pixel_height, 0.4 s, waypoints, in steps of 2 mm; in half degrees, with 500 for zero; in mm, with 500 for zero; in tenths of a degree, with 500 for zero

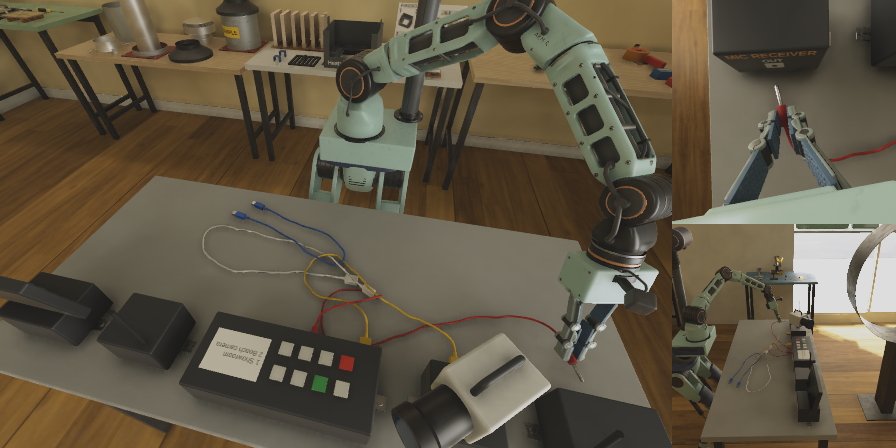R 422 537 218, 0 94 -35, -100 -1 -1, 13. Base. Camera 1398, 0 72 70, 100 0 0

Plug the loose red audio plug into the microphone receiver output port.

R580358425499527499487 B500500500
